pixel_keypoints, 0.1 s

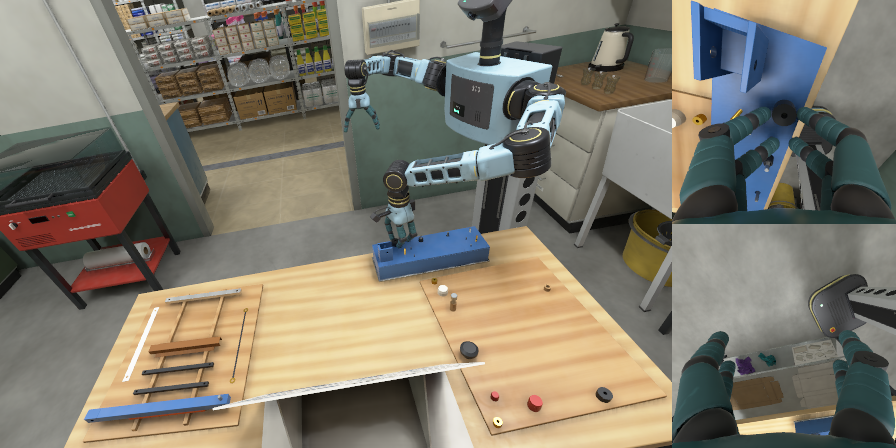R 106 -405 1405, 15 79 60, 98 -4 -18, 112, tips 19 -66 131, 19 66 131, -19 66 131, -19 -66 131. L 199 44 1047, 15 79 59, -37 -51 77, 26, tips 19 21 131, 19 -21 131, -19 -13 129, -19 13 129. Base. Camera 770, -14 -79 -60

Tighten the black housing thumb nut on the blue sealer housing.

R521309500i500500500 L559470509552515504569520513t500502499i500499500m500493501r500506501
